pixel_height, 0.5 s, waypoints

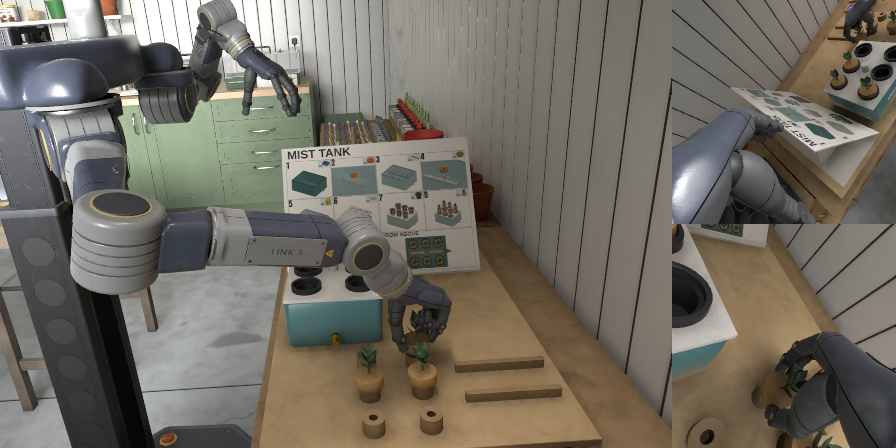R 97 497 740, 0 100 0, 82 0 57, 37, tips 15 21 124, 23 73 125, 7 73 125, -9 40 59, -21 40 53. L -167 199 1229, 0 100 0, -92 0 40, 96, tips 15 12 123, 21 -106 124, 4 -106 125, -13 -107 122, -28 -104 102. Base. Camera 560, -2 37 93, 100 6 0

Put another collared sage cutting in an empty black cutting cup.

R395281152500497500485t501510498i499495499m500495499r500501497l500501498 L267110361500500500500 B500500500
